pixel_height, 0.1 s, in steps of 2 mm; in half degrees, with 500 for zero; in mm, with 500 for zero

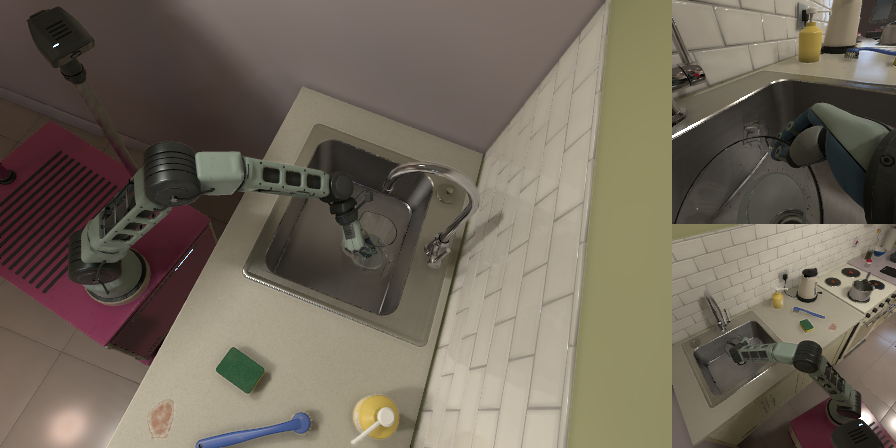R 238 1093 427, 69 72 -13, -13 -5 -99, 0, tips 13 34 105, 19 43 106, 4 44 104, -11 43 103, -23 41 92. Camera 1997, 11 90 42, 99 -12 0

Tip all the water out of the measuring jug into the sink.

R373245468487500502500t504530483i497484492m500494497r501494497l500500500
